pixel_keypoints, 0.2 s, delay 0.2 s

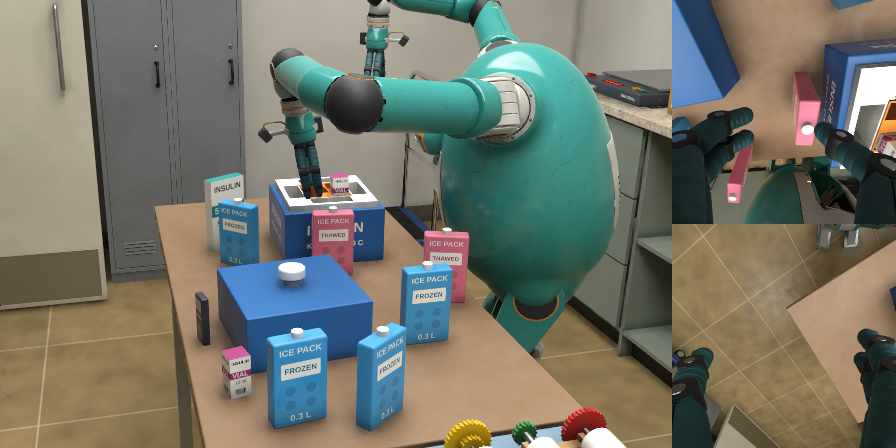R 107 -372 2199, -1 94 35, -24 33 -91, 126, tips 0 -75 146, 12 74 147, -12 74 147. L -49 -79 1643, 16 92 35, -9 -34 94, 55, tips 0 37 145, 12 -35 146, -12 -36 147. Base. Camera 1504, 1 -94 -34

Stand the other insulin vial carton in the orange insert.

R540221500544283500533297500 L450383444457463449463484444t500500500i500500500m500499500 B500500500
